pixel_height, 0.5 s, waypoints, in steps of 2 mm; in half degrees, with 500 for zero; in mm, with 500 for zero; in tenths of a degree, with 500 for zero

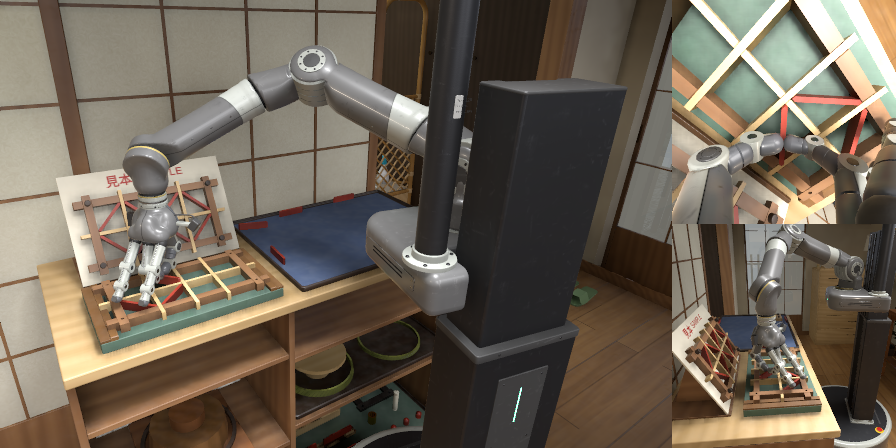R -388 576 973, -1 100 -2, -19 -2 -98, 0, tips 0 -13 158, 30 125 157, 0 9 161, -30 125 156. Base. Camera 1432, 1 41 91, 100 -3 0

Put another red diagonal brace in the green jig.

R161278423500500500500t500514490i500500500m500478485r500501500 B500500500
